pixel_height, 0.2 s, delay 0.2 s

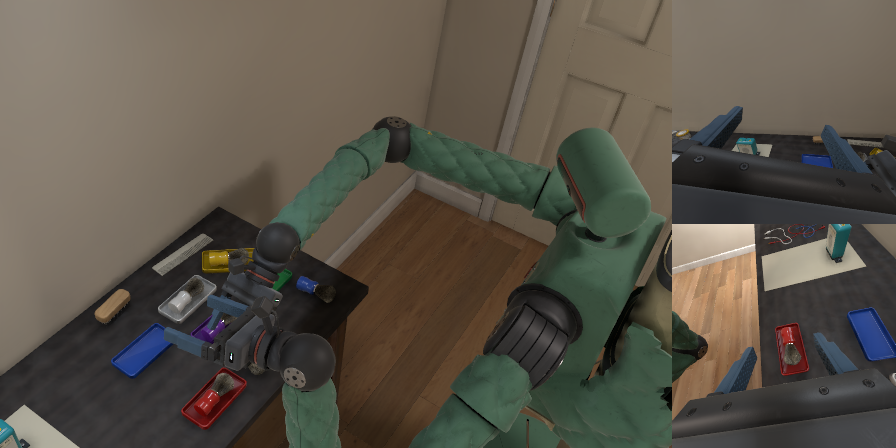R -140 1142 899, -42 65 -63, -83 0 55, 80. L -173 904 742, -90 7 43, 43 30 85, 110. Camera 1306, 4 67 74, 100 -7 0

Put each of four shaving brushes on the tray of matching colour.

R230331168500500500500 L193317402500500500500
